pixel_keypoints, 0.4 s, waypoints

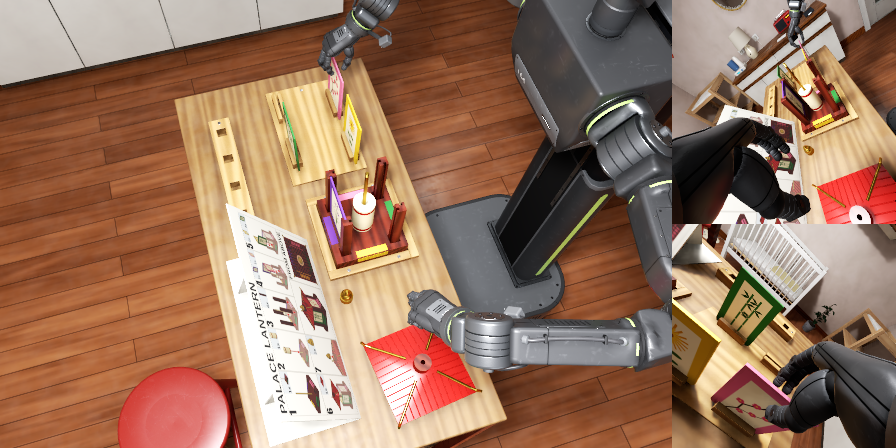R 3 -375 1456, -1 44 90, -96 25 -13, 20, tips 13 23 105, 20 55 106, 5 56 105, -8 33 56, -18 33 50. L 165 165 1048, -1 44 90, 61 71 -34, 49, tips 13 -8 104, 20 -71 106, 5 -70 105, -8 -34 56, -18 -33 50. Base. Camera 1296, 1 -44 -90

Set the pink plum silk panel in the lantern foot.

R501213500506265499494268501t500506500i500494500m500495500r500500500l499500499 L605606500608666499579616501t500500500i500500500m500501500r500500500l500500500 B500500500
